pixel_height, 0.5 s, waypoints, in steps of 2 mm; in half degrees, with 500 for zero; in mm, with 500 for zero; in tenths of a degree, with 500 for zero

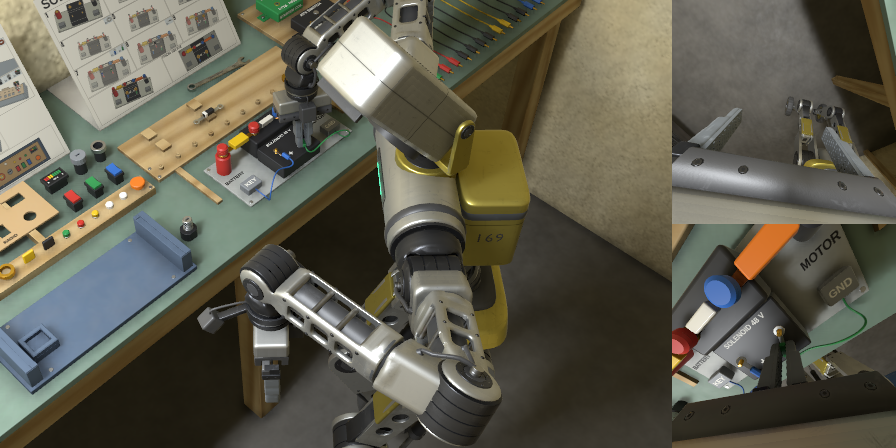R -18 1366 1379, 3 99 -11, 94 1 34, 8. L -50 1164 717, 0 100 0, -5 0 100, 110. Base. Camera 2279, 3 76 64, 100 -4 0

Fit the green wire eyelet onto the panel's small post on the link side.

R307137456500447500492 L271358558 B500500500
